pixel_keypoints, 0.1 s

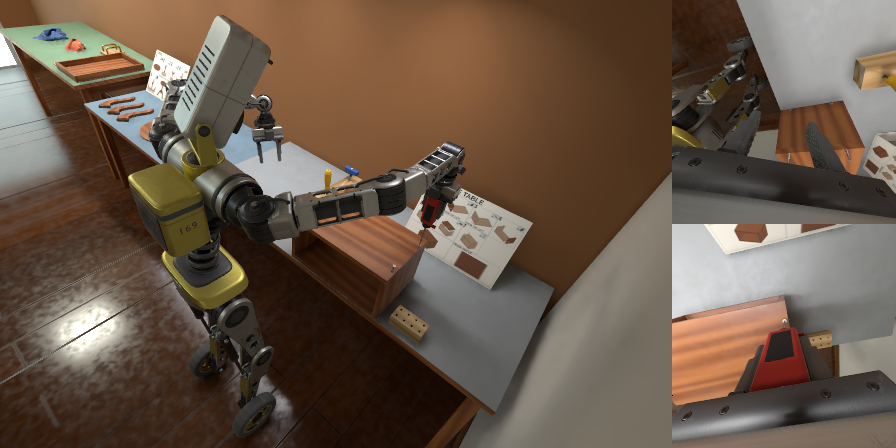R 307 -40 1114, -8 74 66, 78 46 -42, 42. L -258 -256 1364, 4 92 39, 93 -18 32, 60. Base. Camera 1780, 9 -74 -66

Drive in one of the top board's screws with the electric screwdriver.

R603439508586479507599489510 L431355501444400501424404501 B500500500
